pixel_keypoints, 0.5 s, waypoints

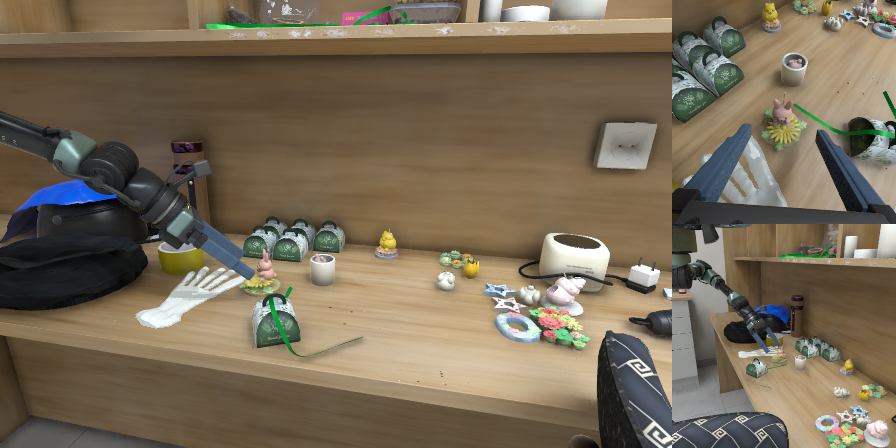R -163 65 663, 64 59 49, 39 29 -87, 80. Camera 330, 1 -95 -31

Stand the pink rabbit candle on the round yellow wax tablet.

R319453454377507464386539451
